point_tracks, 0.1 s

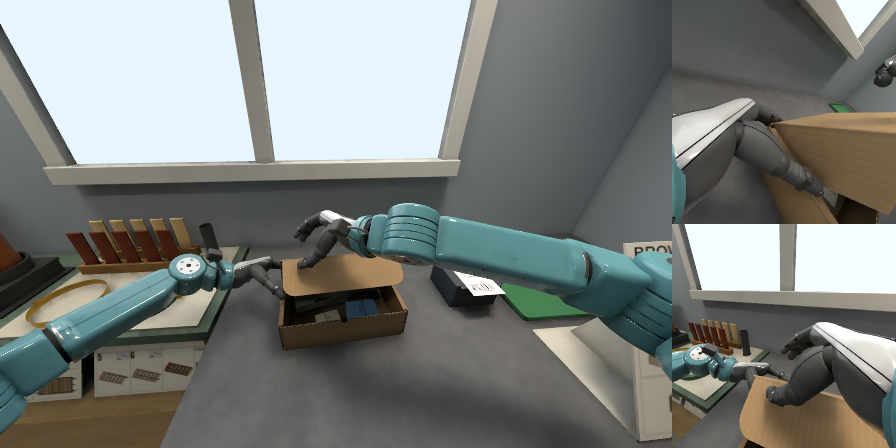R -68 52 438, -72 58 38, -14 -66 74, 60, tips 12 17 124, 21 92 126, 4 91 125. L -111 145 553, 90 44 -6, -23 34 -91, 96, tips 26 13 123, 21 -105 124, 4 -106 125. Base. Head 0 29. Camera 1258, 0 -88 -48
0: (345.8, 213.0, 0.393)
1: (300.9, 265.8, 0.409)
2: (299.9, 235.2, 0.468)
3: (0.012, 0.017, 0.124)
4: (0.021, 0.092, 0.126)
5: (0.004, 0.091, 0.125)
10: (247.5, 260.1, 0.561)
11: (279.1, 296.8, 0.500)
12: (298.8, 269.5, 0.606)
13: (0.026, 0.013, 0.123)
14: (0.021, -0.105, 0.124)
15: (0.004, -0.106, 0.125)
base: (0.000, 0.000, 0.000)
head: (0.002, 0.499)

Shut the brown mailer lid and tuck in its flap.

0: (347.9, 207.3, 0.367)
1: (299.8, 263.0, 0.387)
2: (298.7, 228.2, 0.445)
3: (0.012, 0.011, 0.124)
5: (0.004, 0.092, 0.125)
10: (248.3, 264.6, 0.563)
11: (279.8, 302.9, 0.505)
12: (299.2, 273.4, 0.609)
13: (-0.005, 0.010, 0.119)
15: (0.004, -0.106, 0.126)
